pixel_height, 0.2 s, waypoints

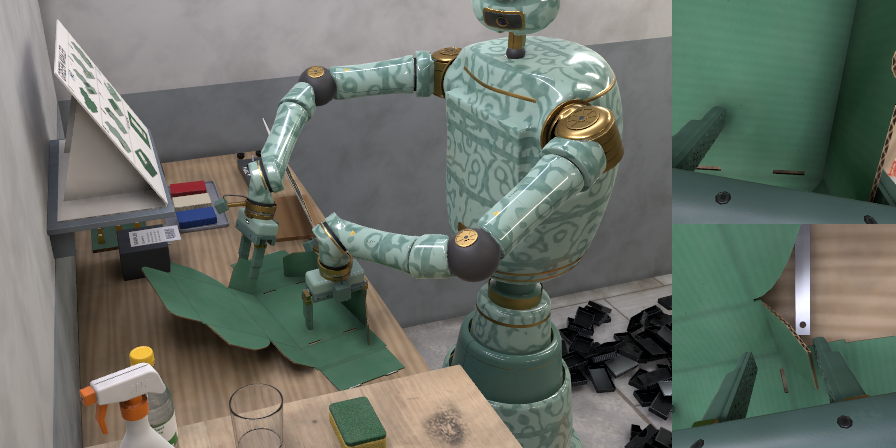R -206 848 1447, -23 95 -20, -49 7 87, 53. L -17 898 1331, -2 99 17, 92 -5 39, 104. Base. Camera 917, -1 46 89, 100 2 0

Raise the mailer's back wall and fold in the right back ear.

R250268070504501504466 L335318009502501496500 B500500500
